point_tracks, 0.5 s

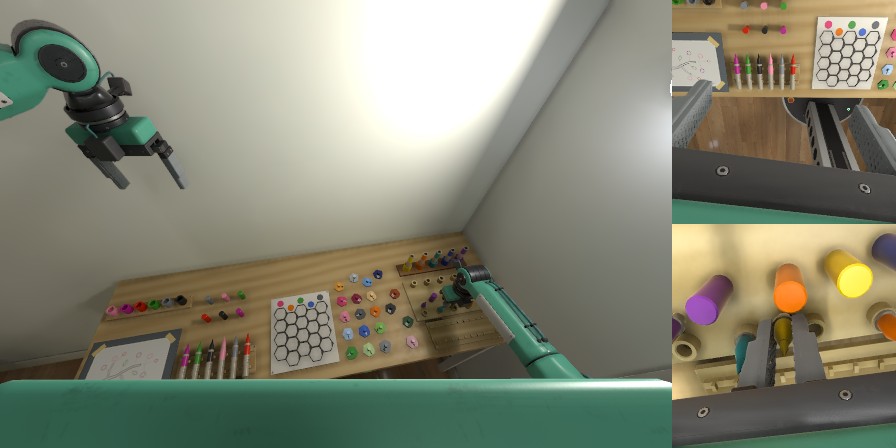R 424 299 888, 0 65 76, 98 -13 11, 14. L -366 -84 469, 0 65 76, 100 0 0, 110. Base. Head 0 49. Camera 902, 0 -65 -76
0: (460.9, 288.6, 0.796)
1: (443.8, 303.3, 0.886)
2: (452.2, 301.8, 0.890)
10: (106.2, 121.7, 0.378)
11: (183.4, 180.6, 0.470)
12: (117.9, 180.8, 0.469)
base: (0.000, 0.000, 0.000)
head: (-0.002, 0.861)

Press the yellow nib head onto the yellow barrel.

0: (459.4, 268.3, 0.759)
1: (442.4, 285.7, 0.849)
2: (449.8, 284.4, 0.852)
10: (106.1, 121.7, 0.378)
11: (183.4, 180.6, 0.469)
12: (117.8, 180.8, 0.469)
